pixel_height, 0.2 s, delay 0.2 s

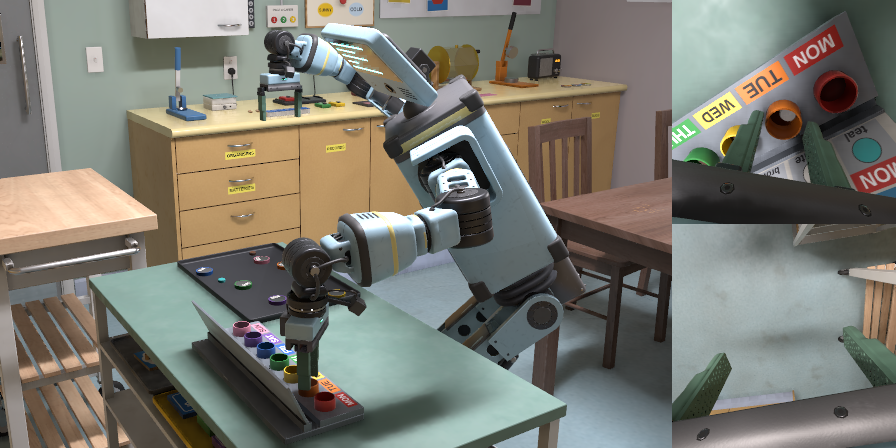R -164 367 2291, -1 100 0, -80 -1 -60, 110. L -48 647 1210, 0 100 -1, -23 -1 -97, 40. Base. Camera 702, 0 29 96, 100 0 0

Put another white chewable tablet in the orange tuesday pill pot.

L308371059502500500500
